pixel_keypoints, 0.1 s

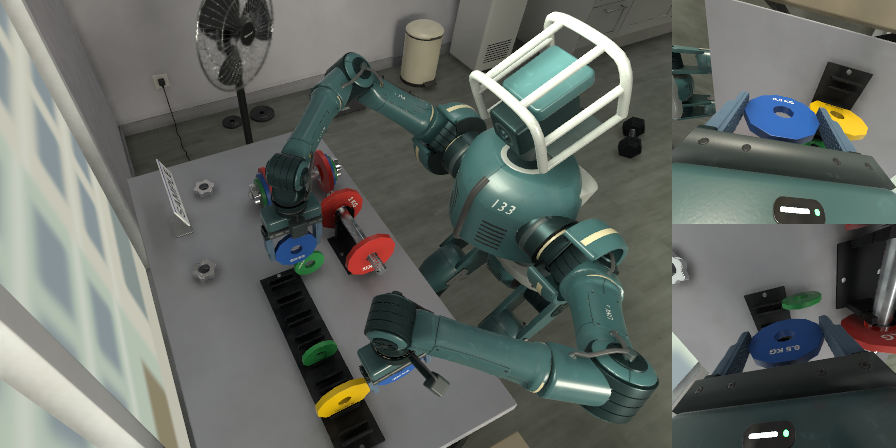R -88 47 951, -1 66 75, 90 -33 30, 93. L 110 251 770, 18 58 80, -88 46 -14, 93. Base. Camera 1732, 1 -66 -75

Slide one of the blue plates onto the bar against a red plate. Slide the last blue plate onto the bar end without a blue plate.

R453437530437508530478487525 L555638555542695556587653543 B500500500
